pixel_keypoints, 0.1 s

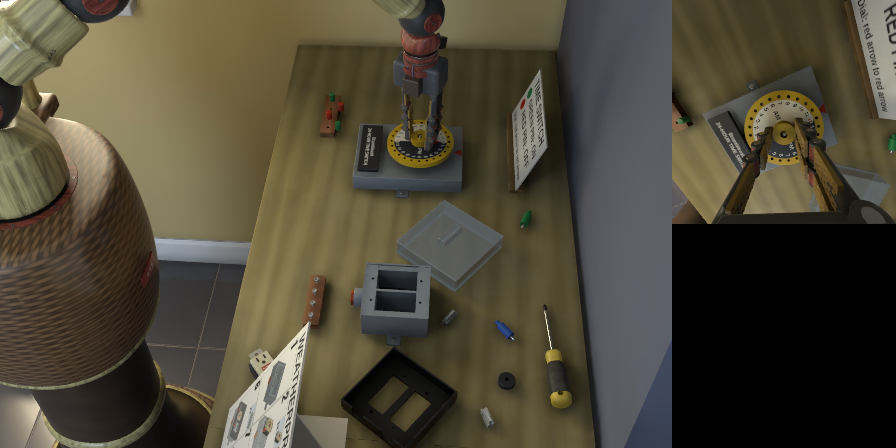R 167 -180 1639, 7 67 74, 89 29 -35, 34. Base. Camera 2055, -5 -67 -74

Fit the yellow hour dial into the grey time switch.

R583297505572364503592372505
